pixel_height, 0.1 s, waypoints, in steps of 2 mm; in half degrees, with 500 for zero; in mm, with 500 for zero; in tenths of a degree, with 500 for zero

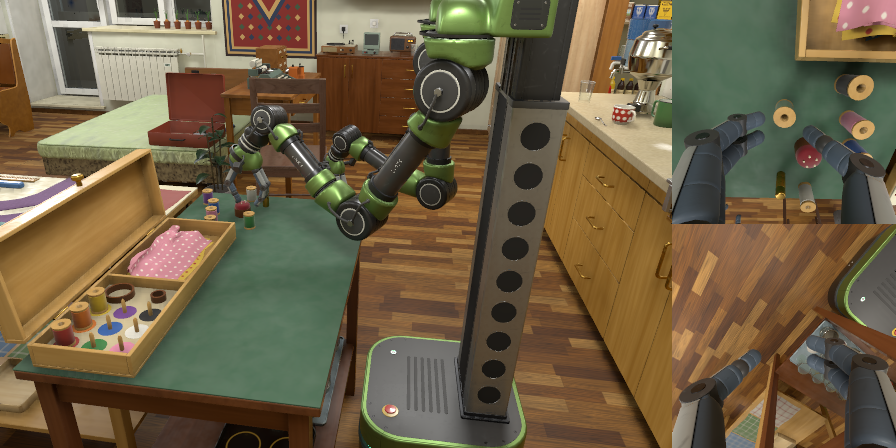R 2 662 1685, 0 100 0, 56 1 -83, 50, tips 0 -34 146, 12 32 147, -12 33 147. L -235 522 1296, 0 100 -1, -98 0 21, 41, tips 0 29 145, 12 -29 147, -12 -29 147. Base. Camera 1371, 1 42 91, 100 -1 0

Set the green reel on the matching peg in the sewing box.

R333194355500500500501t500500500i500500500m500500500 L248202417501498500499t500500500i500501500m500500500 B500500500
